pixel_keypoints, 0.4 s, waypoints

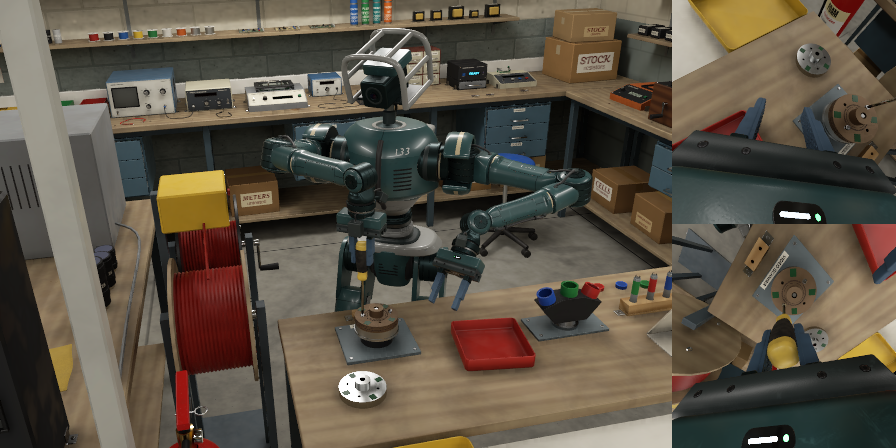R 64 84 1532, 3 91 42, 91 15 -40, 29. L 258 184 1509, -40 89 -21, -79 -23 56, 50. Base. Camera 962, -3 -91 -42

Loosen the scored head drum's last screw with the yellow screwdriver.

R523484501520553492527549510 L624546500 B500500500
